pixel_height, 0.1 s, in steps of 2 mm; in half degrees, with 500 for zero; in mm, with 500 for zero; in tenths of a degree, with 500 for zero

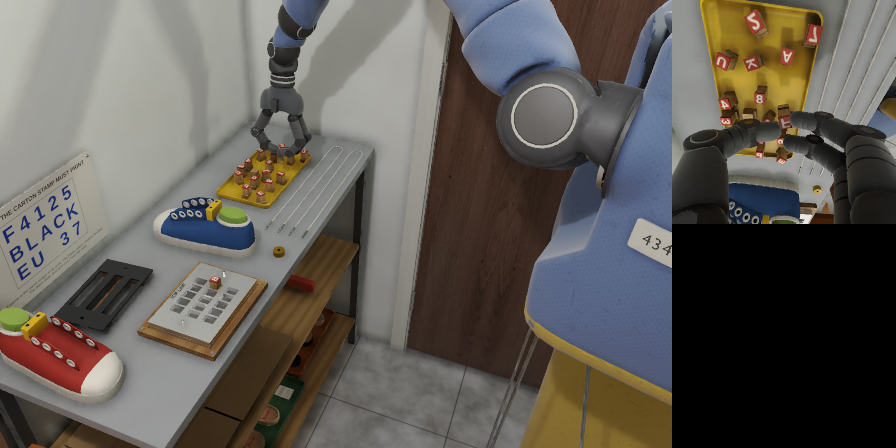R -129 774 1315, -6 98 -17, 95 1 -32, 5, tips 0 -15 158, 15 16 161, -15 10 158. Base. Camera 1670, 1 60 80, 100 -2 0

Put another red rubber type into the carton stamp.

R274145469500514498497t500501499i500495497m500502500 B500500500
